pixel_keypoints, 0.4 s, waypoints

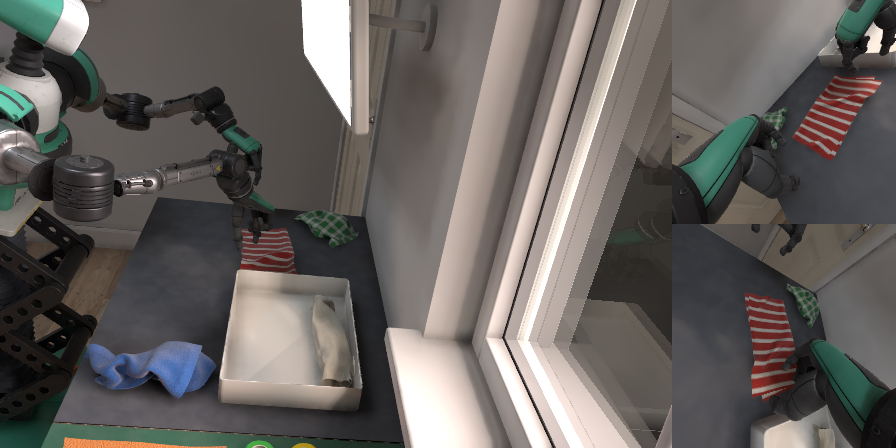R -201 38 1494, -8 96 27, 50 -20 84, 27, tips 15 18 124, 15 76 125, 6 43 75, -10 40 66, -22 39 59. L -239 -118 1715, -5 92 38, -95 -15 26, 31, tips 15 -15 124, 15 -78 125, 6 -43 74, -10 -40 66, -21 -39 60. Base. Camera 808, 13 -89 -44

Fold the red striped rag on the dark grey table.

R424443499420523502428511509t500498500i500501500m500500500r500500499l500500500 L408365500399429501418433500t500500500i500500500m499500500r500500500l500500500 B500500500
